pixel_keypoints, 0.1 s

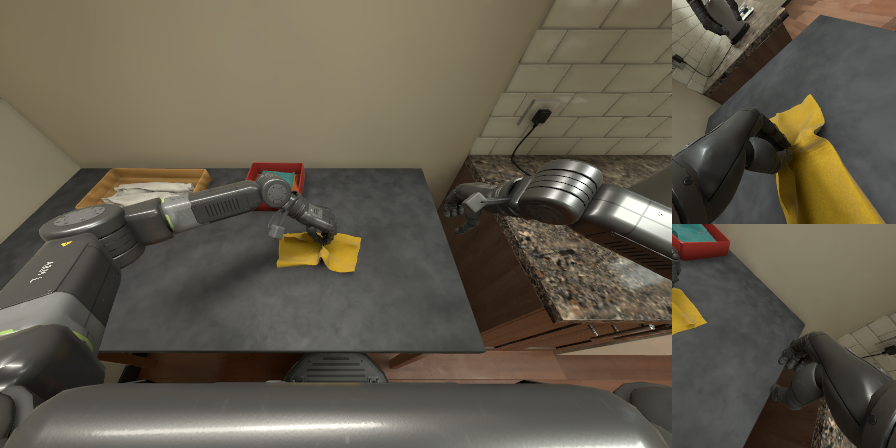R 282 -7 532, 0 60 80, -14 -79 60, 34, tips 15 22 124, 21 71 125, 4 71 125, -12 71 121, -27 74 109. L -38 51 656, 1 60 80, -100 1 0, 0, tips 14 -40 124, 17 -54 125, 2 -50 125, -13 -47 121, -28 -49 109. Base. Head 0 53. Camera 593, 0 -60 -80

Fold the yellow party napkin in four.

R643438500t500500500i500500500m500500500r500500500l500500500 L483487508t505466483i503518492m502508496r500500500l500500500 B500500500
